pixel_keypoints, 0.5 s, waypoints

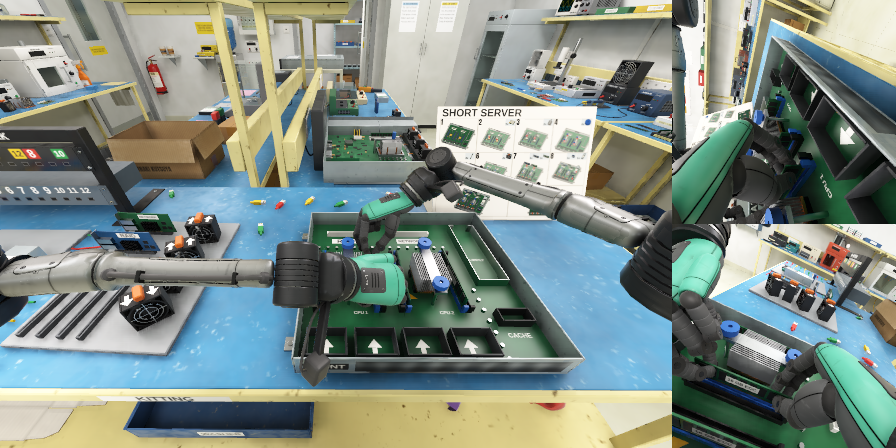R 75 58 541, -16 92 37, -99 -15 -6, 0, tips 15 40 124, 23 54 125, 6 54 125, -10 43 56, -22 42 51. L 76 126 459, 8 30 95, -100 4 8, 0, tips 15 -40 124, 23 -53 125, 6 -53 125, -10 -43 56, -22 -42 51. Base. Camera 431, 0 -79 -62

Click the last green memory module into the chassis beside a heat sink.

R547463508540543508528541507t502522491i498490496m500488493r500499500l500500501 L547602511533605508547605508t504477490i498512495m499511494r500500500l501501500 B500500500
